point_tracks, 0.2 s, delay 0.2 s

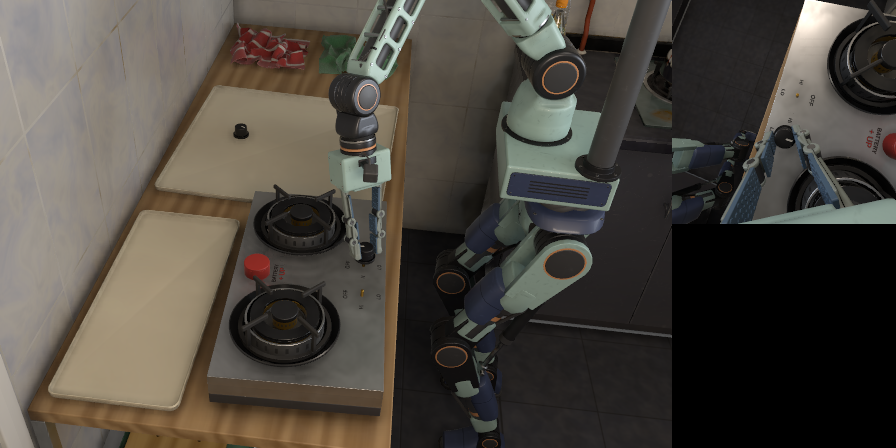R 54 37 1324, 8 91 40, -89 25 -39, 30. Base. Camera 1785, 5 -78 -62
0: (359.9, 182.2, 1.276)
1: (376.0, 239.5, 1.334)
2: (352.3, 246.7, 1.314)
base: (0.000, 0.000, 0.000)

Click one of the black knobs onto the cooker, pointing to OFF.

0: (359.6, 186.7, 1.282)
1: (373.4, 244.3, 1.338)
2: (354.2, 250.1, 1.322)
